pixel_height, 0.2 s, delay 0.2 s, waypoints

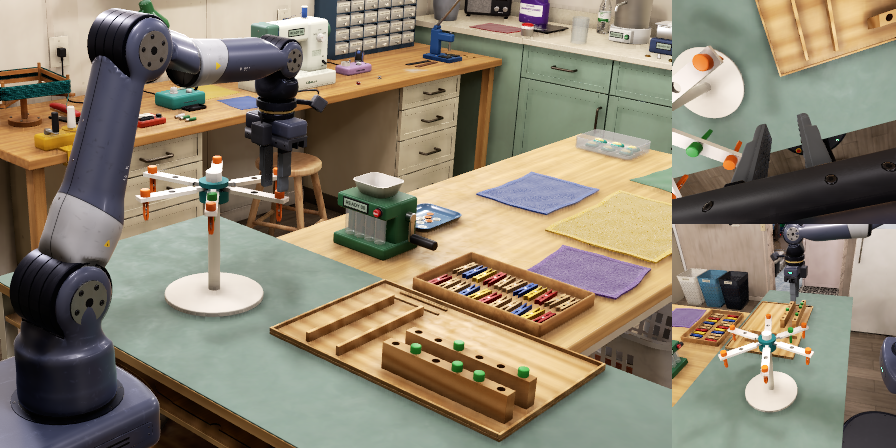R -88 563 1717, -1 100 0, 73 1 -69, 30. Base. Camera 869, 1 35 94, 100 -4 0

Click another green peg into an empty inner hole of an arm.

R352234248500530500500 B500500500
